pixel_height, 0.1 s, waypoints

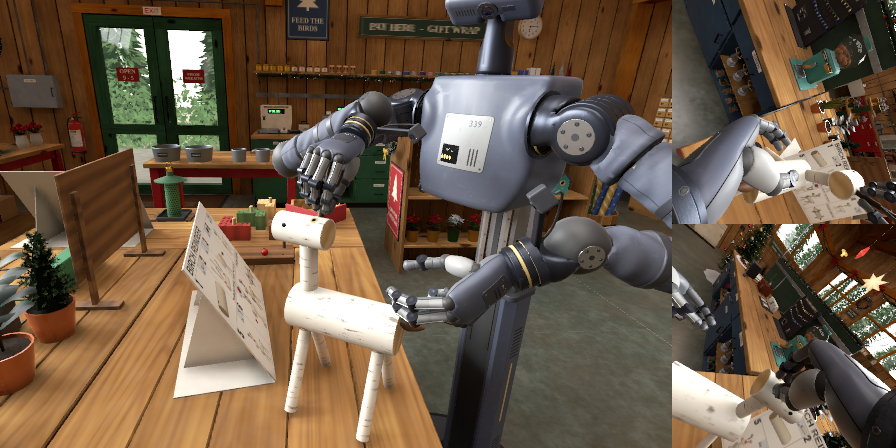R -11 189 638, -28 93 -25, -41 -35 -85, 8, tips 16 35 124, 21 58 126, 4 58 125, -13 58 122, -28 58 109. L 104 257 501, -78 16 61, 45 -54 71, 38, tips 15 -21 124, 24 -74 125, 6 -74 125, -10 -40 66, -22 -40 60. Base. Camera 562, 1 33 94, 100 -2 0

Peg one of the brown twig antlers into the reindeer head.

R325205372501500499507t498497500i500503500m500503500r500504500l501505500 L404280305500500500499t500500500i500500500m500500500r500500500l501500499 B500500500
